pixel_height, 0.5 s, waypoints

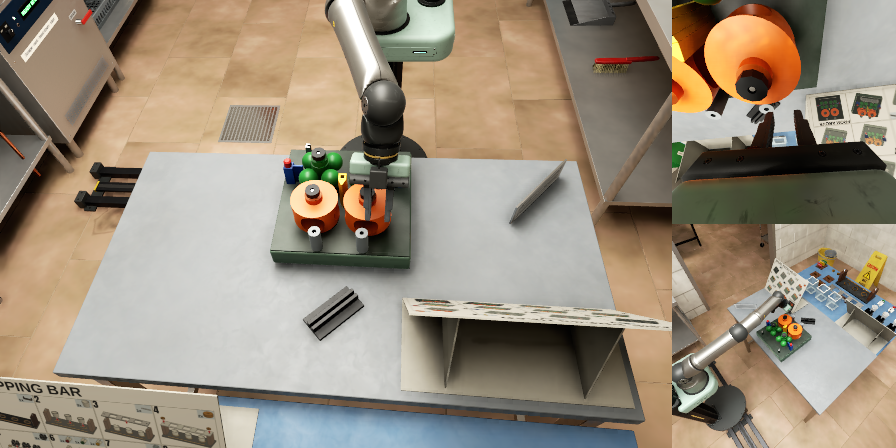R 30 750 542, -6 91 -42, 99 0 -15, 28. Base. Camera 912, -6 82 57, 100 7 0

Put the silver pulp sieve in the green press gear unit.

R460187138521473501500 B500500500
